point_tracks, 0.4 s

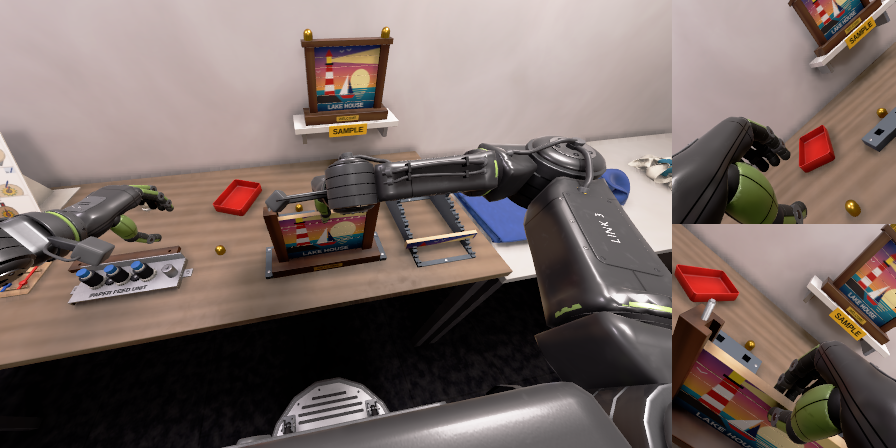R -29 -23 519, -5 56 83, -25 -81 53, 10, tips 15 34 125, 21 60 126, 4 59 125, -13 59 122, -27 56 109. L -354 -5 451, 3 29 96, -7 95 -29, 49, tips 14 -15 124, 20 -78 126, 4 -79 125, -12 -79 122, -28 -81 109. Base. Camera 554, 0 -67 -74
0: (322.3, 174.8, 0.419)
1: (323.8, 218.1, 0.511)
2: (321.0, 207.9, 0.527)
3: (0.015, 0.034, 0.125)
4: (0.021, 0.060, 0.126)
5: (0.004, 0.059, 0.125)
6: (-0.013, 0.059, 0.122)
7: (-0.027, 0.056, 0.109)
10: (96.3, 195.9, 0.336)
11: (153.7, 236.9, 0.441)
12: (164.0, 204.5, 0.461)
13: (0.014, -0.015, 0.124)
14: (0.020, -0.078, 0.126)
15: (0.004, -0.079, 0.125)
16: (-0.012, -0.079, 0.122)
17: (-0.028, -0.081, 0.109)
base: (0.000, 0.000, 0.000)

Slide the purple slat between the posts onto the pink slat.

0: (333.0, 143.9, 0.373)
1: (333.0, 198.8, 0.464)
2: (328.4, 184.3, 0.485)
3: (0.015, 0.029, 0.125)
4: (0.021, 0.065, 0.126)
5: (0.004, 0.064, 0.125)
6: (-0.013, 0.064, 0.122)
7: (-0.028, 0.067, 0.109)
10: (96.2, 195.9, 0.336)
11: (153.6, 237.0, 0.441)
12: (164.0, 204.5, 0.461)
13: (0.015, -0.015, 0.124)
